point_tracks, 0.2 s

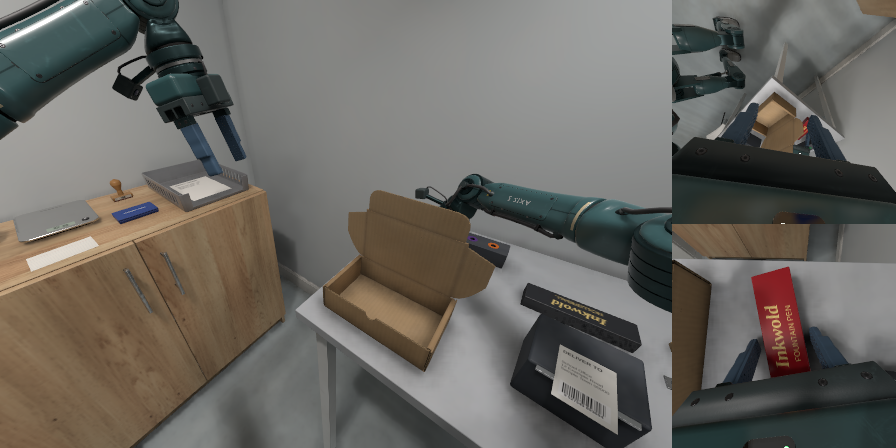R 201 72 636, -45 67 59, 36 -47 81, 69. L -181 -106 406, 28 84 46, 15 -51 84, 69. Base. Camera 418, 0 -85 -52
0: (446.0, 219.5, 0.565)
1: (410.8, 261.1, 0.600)
2: (414.3, 241.8, 0.672)
10: (184.9, 77.8, 0.351)
11: (238.6, 151.5, 0.444)
12: (209.8, 167.5, 0.369)
base: (0.000, 0.000, 0.000)

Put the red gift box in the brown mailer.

0: (442.0, 223.4, 0.573)
1: (407.5, 264.0, 0.609)
2: (411.3, 244.9, 0.679)
10: (184.8, 77.8, 0.351)
11: (238.6, 151.5, 0.444)
12: (209.8, 167.5, 0.369)
